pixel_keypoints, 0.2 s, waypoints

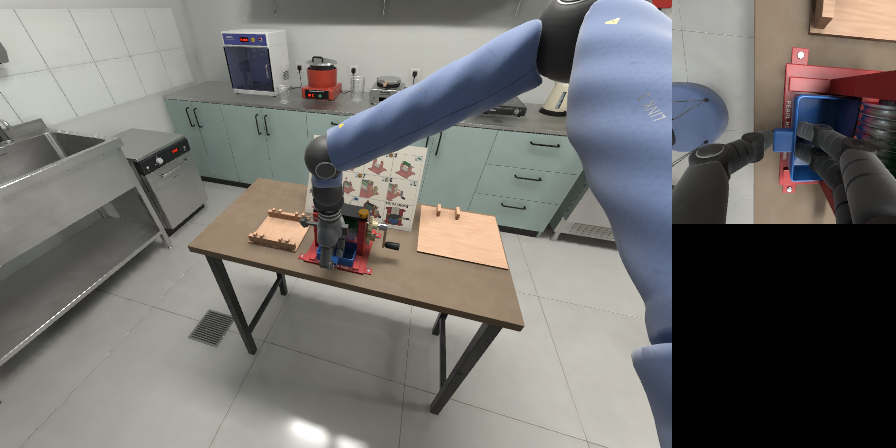R -11 106 821, 3 72 70, 29 -67 68, 24, tips 0 -23 176, 15 23 178, -15 23 178. Base. Head 2 39. Camera 648, 0 -77 -63

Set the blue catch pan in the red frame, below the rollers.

R495508504494553511497543498t500514495i500487496m500487496
